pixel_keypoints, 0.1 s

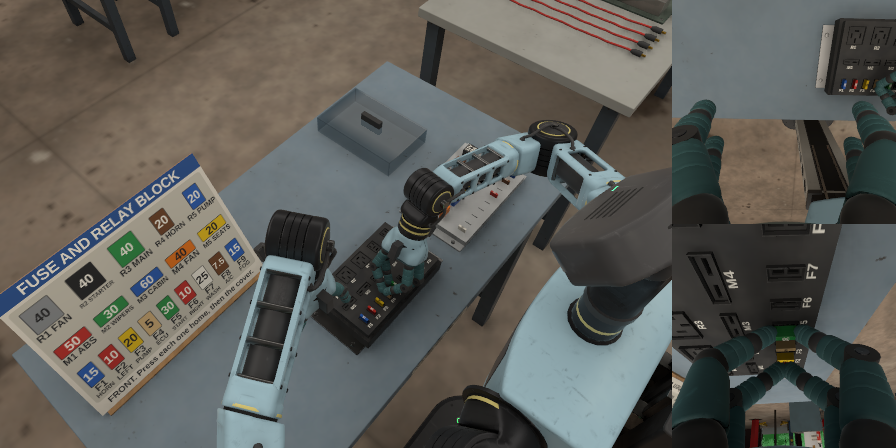R 107 123 1077, -26 81 52, 75 51 -43, 12, tips 18 -13 130, 19 16 131, -19 5 128, -19 -5 128. L -42 147 842, 2 58 82, 66 -62 42, 112, tips 19 66 131, 19 -66 131, -19 -66 131, -19 66 131. Base. Camera 1026, -2 -58 -82

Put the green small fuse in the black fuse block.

R572522505548589502556597507t500524487i500463476m500473481r500527481 L467582501500597501442685501 B500500500
